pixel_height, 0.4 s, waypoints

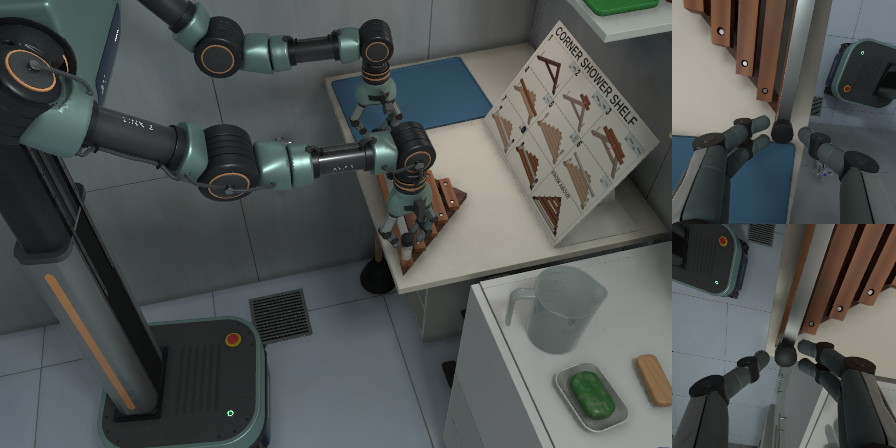R 93 1001 832, 0 100 0, 89 0 46, 31, tips 0 -25 145, 12 23 146, -12 23 147. L 44 1001 1151, 0 100 -1, -96 0 -27, 30, tips 0 24 145, 12 -23 147, -12 -23 146. Base. Camera 1098, -4 75 66, 100 5 0

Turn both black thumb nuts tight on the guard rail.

R407235097500398500499t500501500i500499500m500500500 L375129097500398501501t500500500i500500500m500500500 B500500500
